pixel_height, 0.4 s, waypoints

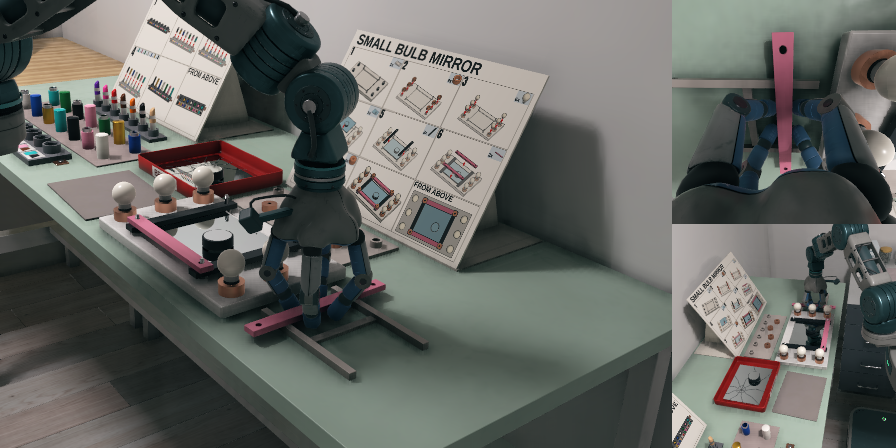R -7 482 902, 0 100 0, 11 0 99, 34, tips 0 -25 158, 26 0 158, 0 28 158, -25 0 158. Camera 501, 1 38 92, 100 -4 0

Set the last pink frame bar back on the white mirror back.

R315300024500500500480t500516493i474500488m500477489r524500487
